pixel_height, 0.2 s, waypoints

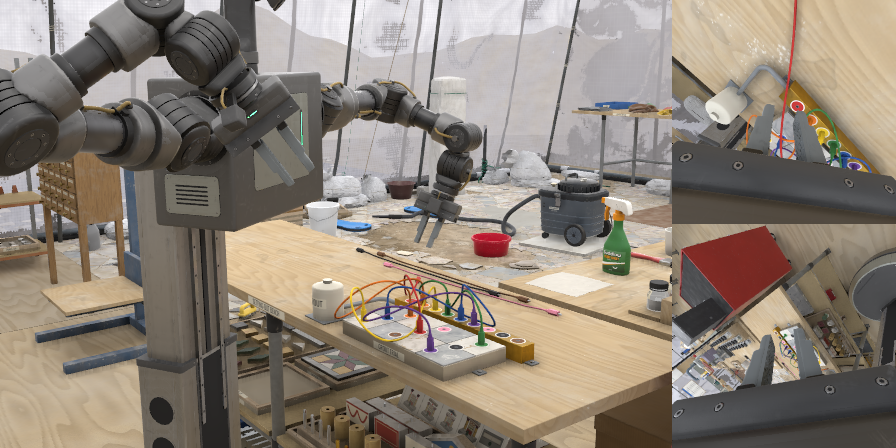R -59 157 1096, 54 80 26, -82 57 -8, 24. L 219 482 2003, -39 91 -12, 85 31 -43, 24. Base. Camera 659, 0 21 98, 100 2 0

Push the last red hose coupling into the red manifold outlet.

R295168501 L422240169527497489500 B500500500
